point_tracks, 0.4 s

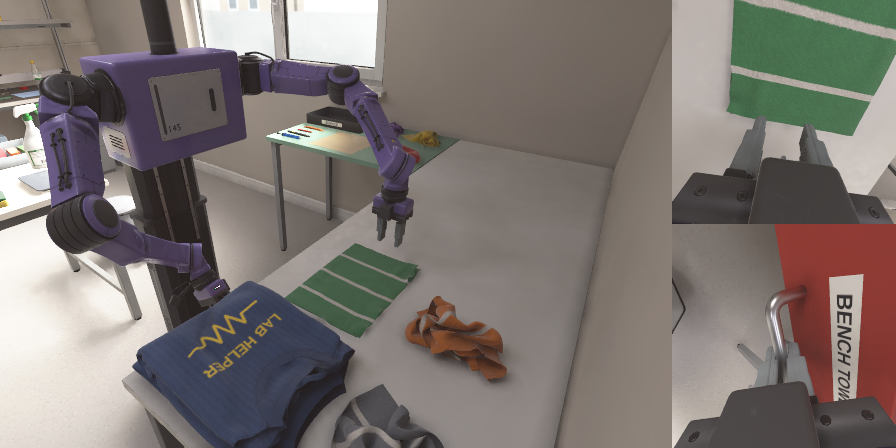R -291 272 1027, 47 87 12, 67 -26 -70, 12. L 146 38 1015, -1 86 51, -81 -30 50, 41. Base. Camera 1416, 0 -86 -50
0: (206.3, 284.9, 1.012)
1: (226.1, 322.6, 1.038)
2: (231.6, 321.7, 1.016)
10: (392.7, 197.5, 0.954)
11: (379.1, 233.6, 1.031)
12: (398.9, 240.8, 1.000)
base: (0.000, 0.000, 0.000)

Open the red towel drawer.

0: (203.3, 283.1, 1.017)
1: (223.4, 320.5, 1.042)
2: (227.7, 319.9, 1.024)
10: (392.0, 196.9, 0.955)
11: (378.6, 233.1, 1.031)
12: (398.5, 240.2, 1.000)
